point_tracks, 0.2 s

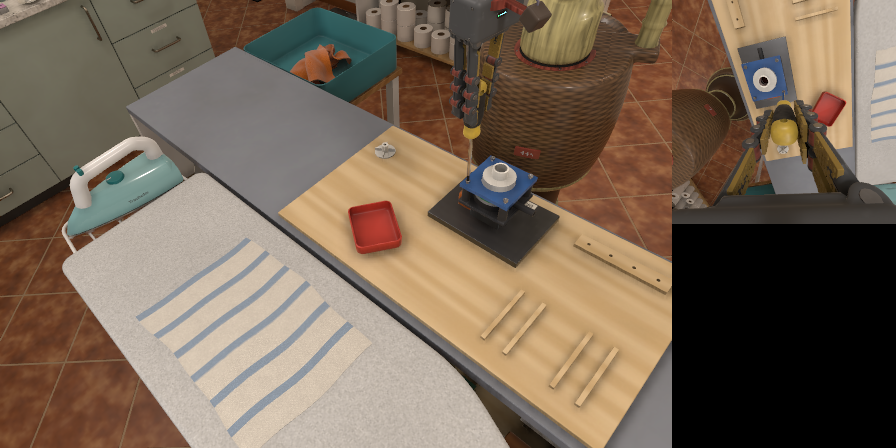R 217 -189 745, 12 65 75, -82 49 -30, 30. Camera 747, -12 -65 -75
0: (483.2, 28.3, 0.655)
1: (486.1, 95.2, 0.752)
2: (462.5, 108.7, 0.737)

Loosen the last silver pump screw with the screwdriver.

0: (482.5, 30.2, 0.656)
1: (479.1, 95.9, 0.757)
2: (469.6, 110.9, 0.736)
